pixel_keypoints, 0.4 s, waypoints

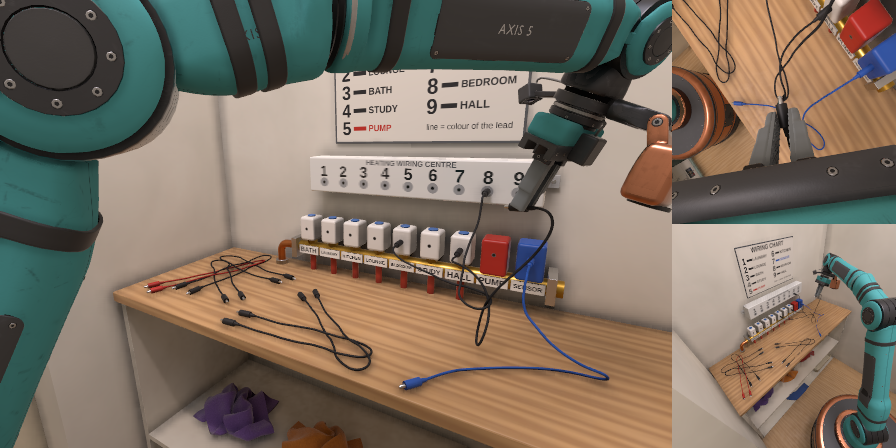R 275 -34 532, -27 83 49, 81 -9 59, 12. Camera 366, -2 -97 -25

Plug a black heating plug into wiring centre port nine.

R696344600672446643686447600
